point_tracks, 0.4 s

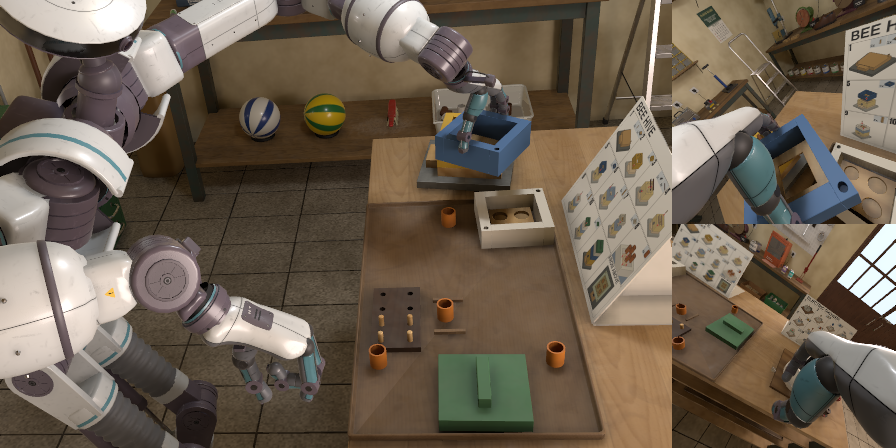R -68 223 1049, 9 82 57, 99 -3 -13, 21, tips 21 29 153, 23 86 155, 9 55 93. L 322 -205 1722, 10 82 57, -59 51 -62, 119, tips 22 27 144, 30 -143 146, 6 -142 147. Base. Camera 1054, -10 -82 -57
0: (271.5, 322.7, 0.981)
1: (269.1, 389.5, 1.052)
2: (299.1, 389.4, 1.047)
3: (0.021, 0.029, 0.153)
4: (0.023, 0.086, 0.155)
5: (0.009, 0.055, 0.093)
10: (481.8, 79.7, 1.654)
11: (466.2, 144.1, 1.679)
12: (496.3, 116.5, 1.766)
13: (0.022, 0.027, 0.144)
14: (0.030, -0.143, 0.146)
15: (0.006, -0.142, 0.147)
base: (0.000, 0.000, 0.000)

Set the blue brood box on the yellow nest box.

0: (271.3, 322.7, 0.981)
1: (269.0, 389.5, 1.052)
2: (298.8, 389.5, 1.047)
10: (475.3, 52.5, 1.727)
11: (467.6, 115.7, 1.745)
12: (482.3, 88.3, 1.847)
13: (0.021, 0.004, 0.151)
14: (0.030, -0.120, 0.153)
15: (0.006, -0.131, 0.150)
base: (0.000, 0.000, -0.001)
